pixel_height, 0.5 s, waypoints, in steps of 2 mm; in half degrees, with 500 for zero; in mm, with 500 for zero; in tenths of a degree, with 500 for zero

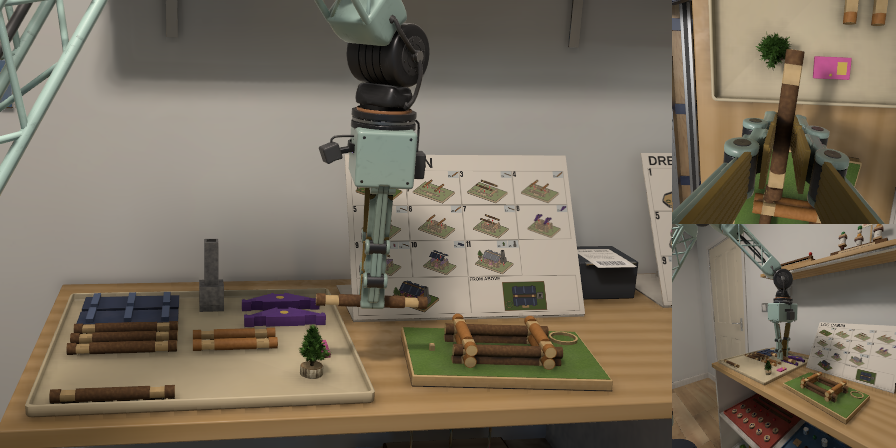R 66 406 1193, -2 100 0, -6 0 100, 17. Base. Camera 1355, 1 25 97, 100 -3 0

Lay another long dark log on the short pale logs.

R478300467500504498493 B500500500
